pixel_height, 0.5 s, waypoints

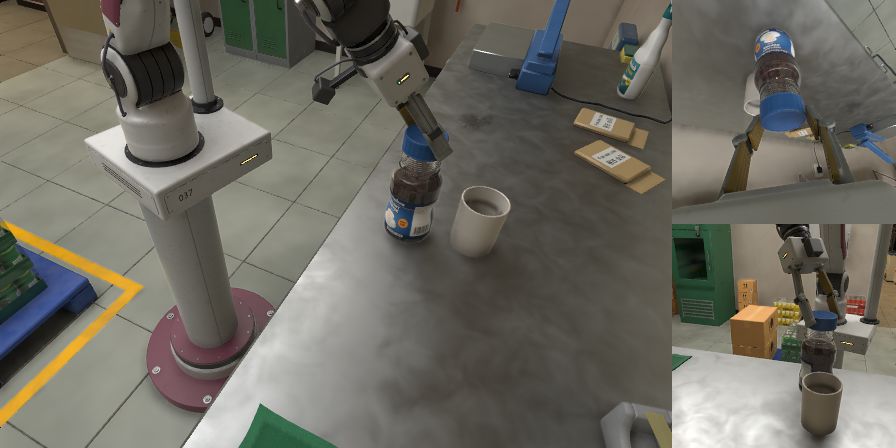R 155 342 558, 55 81 20, -36 2 93, 66. Camera 539, 3 69 72, 100 -4 0

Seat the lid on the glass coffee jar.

R428135193501500501476
